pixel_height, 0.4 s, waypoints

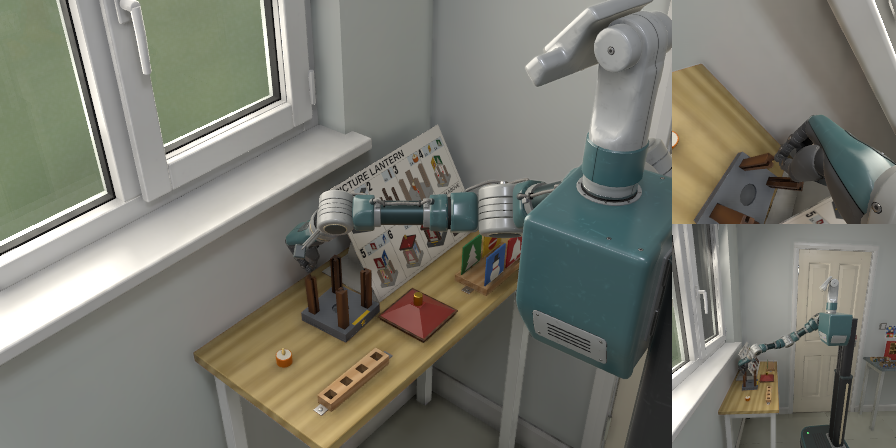R -105 1041 1345, 12 98 15, -79 0 61, 0, tips 9 46 122, 19 47 124, 6 45 64, -10 43 57, -22 42 52. Base. Camera 1192, -3 57 82, 100 5 0

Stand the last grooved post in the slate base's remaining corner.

R308269143500499500501t505498501i499502501m500499505r500498505l501499504
